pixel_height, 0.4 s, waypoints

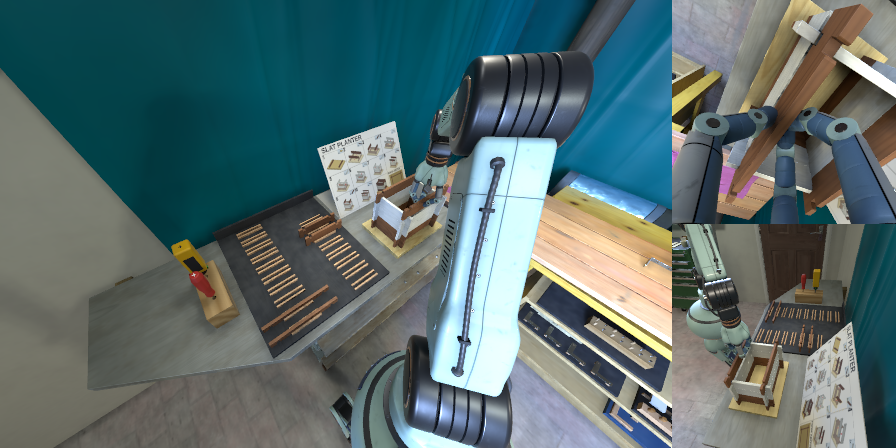R 287 497 567, 2 100 0, -58 1 81, 2, tips 0 -14 144, 5 4 144, -4 4 144. Base. Head -36 47. Camera 691, 0 73 68, 100 0 0

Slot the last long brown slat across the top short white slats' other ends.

R420202185500500500526t500526483i471482471m529481471 B500500500
